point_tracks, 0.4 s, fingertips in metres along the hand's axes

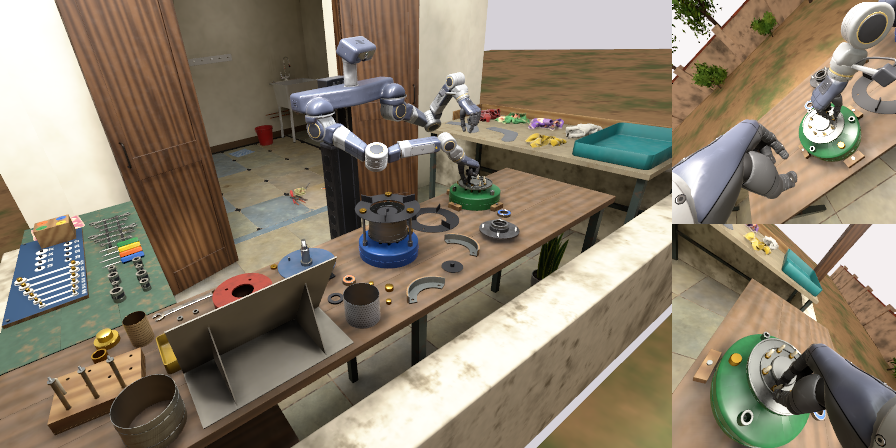R 588 -195 1691, 15 86 48, 94 -27 21, 0, tips 16 38 125, 16 56 126, 6 44 67, -10 42 60, -22 40 54. L 617 -443 1766, 8 88 47, -48 -38 79, 10, tips 15 -29 125, 15 -64 125, 7 -43 74, -10 -40 66, -21 -39 60. Base. Camera 782, -9 -88 -47
0: (466.6, 154.1, 1.632)
1: (464.0, 180.1, 1.688)
2: (467.9, 179.0, 1.693)
3 thumb: (0.016, 0.038, 0.125)
4 index: (0.016, 0.056, 0.126)
5 middle: (0.006, 0.044, 0.067)
6 ring: (-0.010, 0.042, 0.060)
7 little: (-0.022, 0.040, 0.054)
10: (468.6, 102.2, 1.710)
11: (464.1, 128.0, 1.778)
12: (468.9, 129.1, 1.754)
13 thumb: (0.015, -0.029, 0.125)
14 index: (0.015, -0.064, 0.125)
15 middle: (0.007, -0.043, 0.074)
16 ring: (-0.010, -0.040, 0.066)
17 little: (-0.021, -0.039, 0.060)
base: (0.000, 0.000, 0.000)

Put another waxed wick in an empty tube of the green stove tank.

0: (466.6, 154.1, 1.632)
1: (463.7, 180.2, 1.688)
2: (468.3, 178.9, 1.693)
3 thumb: (0.016, 0.032, 0.125)
4 index: (0.015, 0.061, 0.126)
5 middle: (0.006, 0.044, 0.068)
7 little: (-0.021, 0.040, 0.055)
13 thumb: (0.016, -0.028, 0.125)
14 index: (0.015, -0.063, 0.125)
15 middle: (0.006, -0.043, 0.074)
17 little: (-0.022, -0.040, 0.059)
